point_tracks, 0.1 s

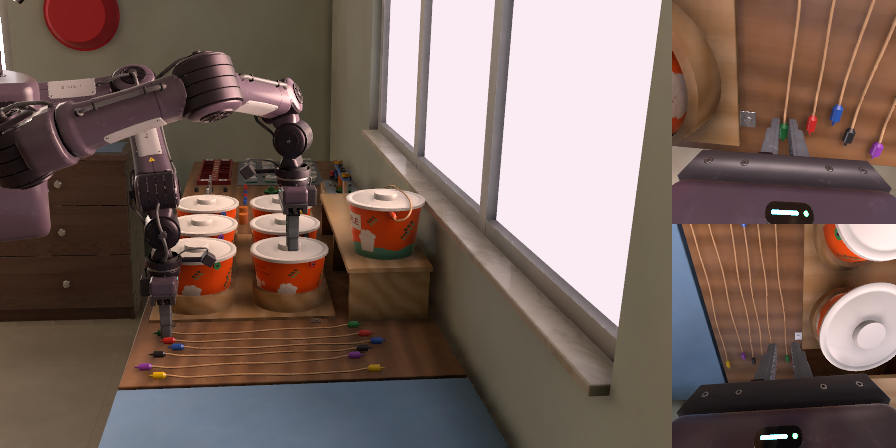R -86 37 1501, -2 96 28, -15 -28 95, 20. L -338 210 1513, -2 96 28, 14 28 -95, 12. Base. Camera 644, 2 -96 -28
0: (291.7, 182.5, 1.467)
1: (292.5, 244.8, 1.482)
2: (290.4, 238.5, 1.520)
10: (163.1, 271.7, 1.480)
11: (164.9, 331.7, 1.498)
12: (166.1, 325.1, 1.528)
base: (0.000, 0.000, 0.000)

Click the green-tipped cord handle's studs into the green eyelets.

10: (163.0, 269.6, 1.478)
11: (164.8, 329.3, 1.499)
12: (165.8, 323.6, 1.525)
